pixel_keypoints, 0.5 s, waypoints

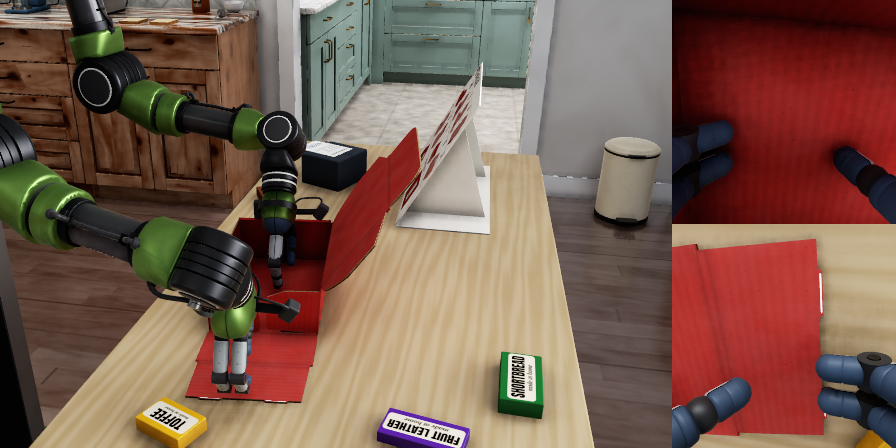R -127 197 950, 1 84 54, -8 54 -84, 38, tips 0 -28 130, 12 27 130, -12 27 131. L -97 83 1248, 0 91 41, -8 41 -91, 65, tips 0 41 141, 12 -41 142, -12 -41 142. Base. Camera 600, 0 -91 -41

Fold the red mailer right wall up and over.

R400620502412698504403749500t500500500i500500500m500500500 L442482503441593503448555506t500501502i500500501m500501501 B500500500
